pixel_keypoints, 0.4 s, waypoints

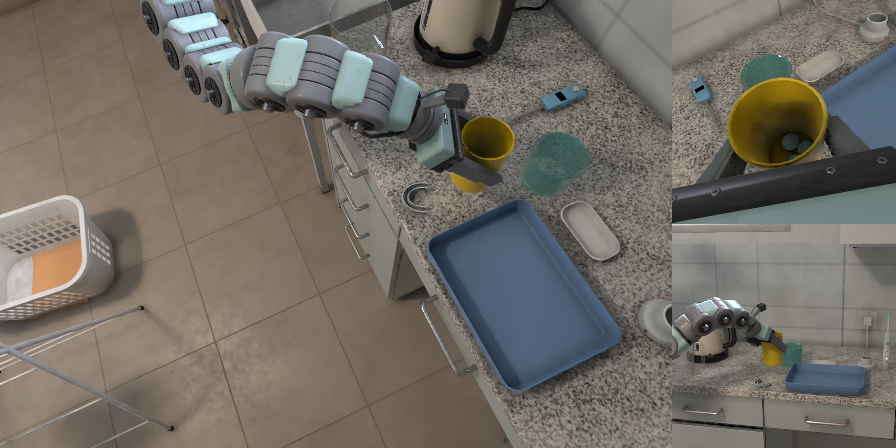R 247 -111 653, 82 24 52, -1 92 -40, 74. Base. Camera 695, -8 -37 -92

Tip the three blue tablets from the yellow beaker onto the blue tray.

R632399460685436441679501434 B500500500
